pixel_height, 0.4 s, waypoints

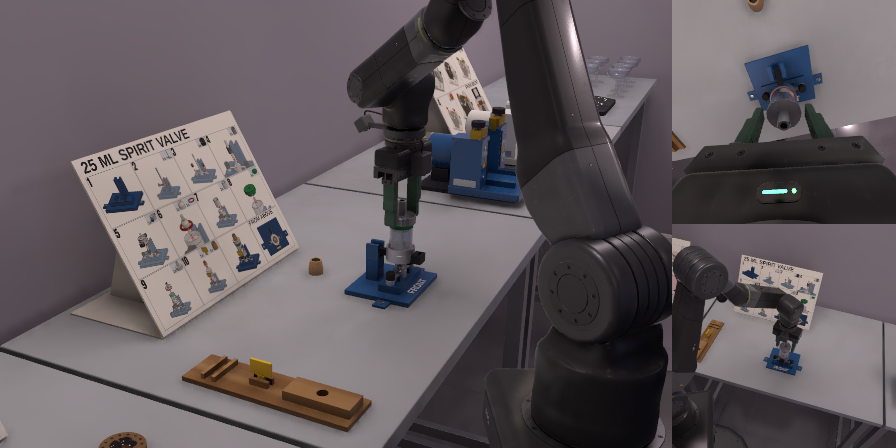R 112 439 1258, 0 100 1, 60 0 80, 59. Base. Camera 578, 0 34 94, 100 0 0

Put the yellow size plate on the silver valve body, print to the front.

R401211143500501500499 B500500500
